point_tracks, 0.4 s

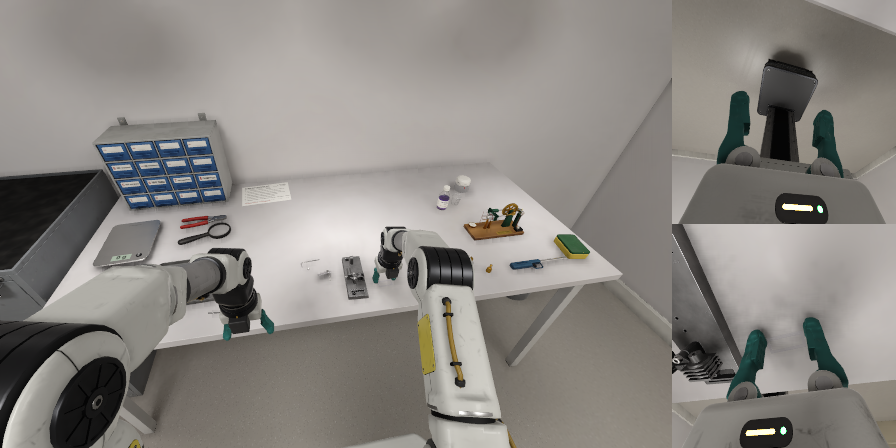R 154 168 937, -3 67 74, 98 -14 16, 42. L -183 222 618, 0 77 64, 99 -11 13, 72. Camera 1493, 0 -77 -64
0: (389.7, 253.6, 0.848)
1: (374.1, 277.5, 0.932)
2: (392.8, 274.2, 0.942)
10: (235.5, 293.3, 0.542)
11: (270.0, 325.5, 0.624)
12: (225.1, 332.2, 0.612)

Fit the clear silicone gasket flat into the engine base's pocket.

0: (389.9, 254.6, 0.846)
1: (375.2, 278.3, 0.931)
2: (392.0, 275.4, 0.940)
10: (235.3, 293.3, 0.542)
11: (269.9, 325.4, 0.625)
12: (225.0, 332.1, 0.613)
